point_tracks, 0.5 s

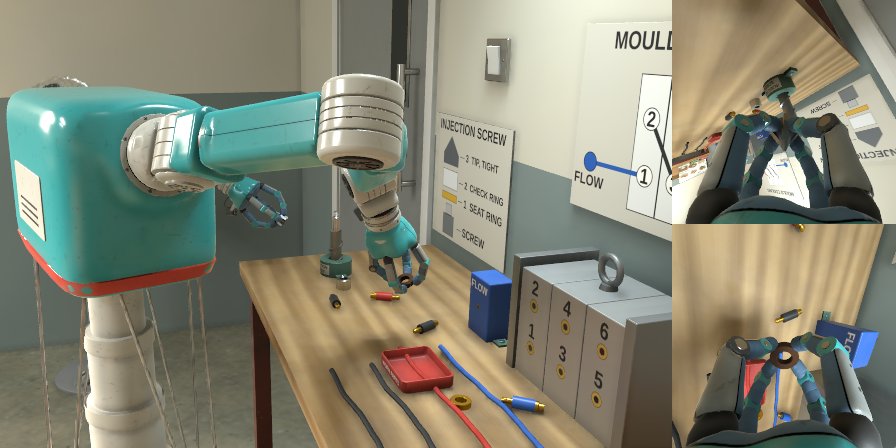R 117 95 1153, 32 79 53, 91 -9 -41, 24, tips 0 -19 122, 19 0 122, 0 19 123, -19 0 122. L -132 -14 1542, 80 60 -3, 5 -1 100, 15, tips 0 14 120, 14 0 120, 0 -14 121, -14 0 121. Base. Camera 520, 0 -96 -27
0: (384.1, 223.6, 1.089)
1: (391.4, 279.4, 1.162)
2: (415.9, 278.0, 1.144)
3: (0.000, -0.019, 0.122)
4: (0.019, 0.000, 0.122)
5: (0.000, 0.019, 0.123)
6: (-0.019, 0.000, 0.122)
10: (235.8, 185.5, 1.546)
11: (278.4, 216.9, 1.559)
12: (276.3, 216.9, 1.524)
13: (0.000, 0.014, 0.120)
14: (0.014, 0.000, 0.120)
15: (0.000, -0.014, 0.121)
16: (-0.014, 0.000, 0.121)
base: (0.000, 0.000, 0.000)

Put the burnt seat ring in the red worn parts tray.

0: (409.6, 232.2, 1.032)
1: (404.3, 301.0, 1.079)
2: (421.6, 303.7, 1.066)
3: (0.000, -0.005, 0.116)
4: (-0.001, 0.000, 0.112)
5: (0.000, -0.002, 0.111)
6: (0.001, 0.000, 0.112)
10: (235.8, 185.5, 1.546)
11: (277.9, 216.9, 1.552)
12: (276.7, 216.9, 1.532)
13: (0.000, 0.000, 0.111)
14: (-0.005, 0.006, 0.108)
15: (0.002, 0.004, 0.110)
16: (0.005, 0.006, 0.109)
